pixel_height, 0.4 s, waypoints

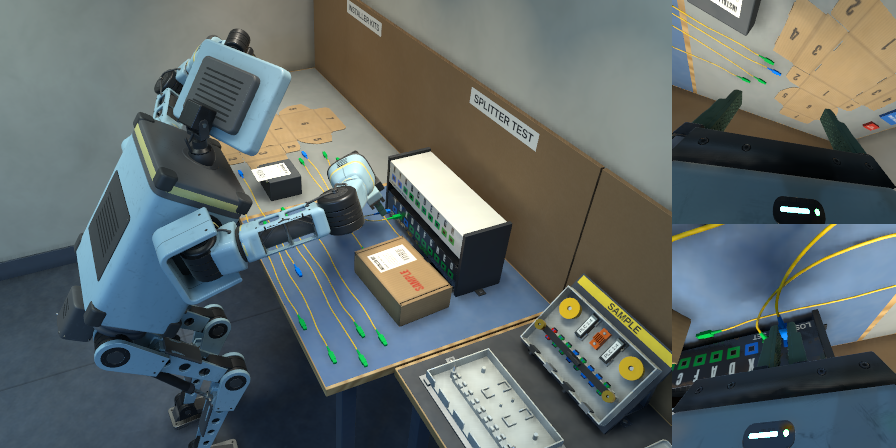R 140 1085 1495, 46 87 19, -36 -1 93, 11. L -239 874 1848, 30 92 25, -65 0 76, 110. Base. Camera 1149, 0 61 80, 100 0 0

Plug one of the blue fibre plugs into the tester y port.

R382209062500496500489 L262094275500501501500 B500500500
